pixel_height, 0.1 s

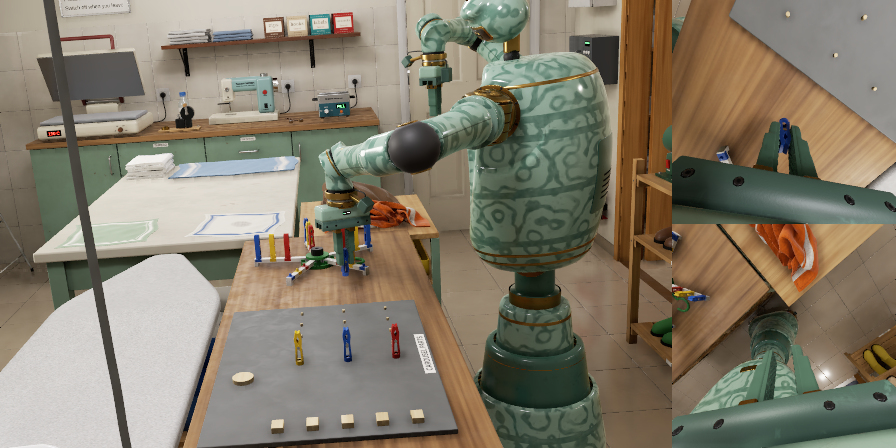R 250 270 2053, 0 100 0, 44 0 90, 21. L -14 512 1567, -1 100 -2, -92 -2 -39, 12. Base. Camera 598, -2 27 96, 100 7 0

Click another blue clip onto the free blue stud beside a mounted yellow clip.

R434110328 L353249085501491500488 B500500500
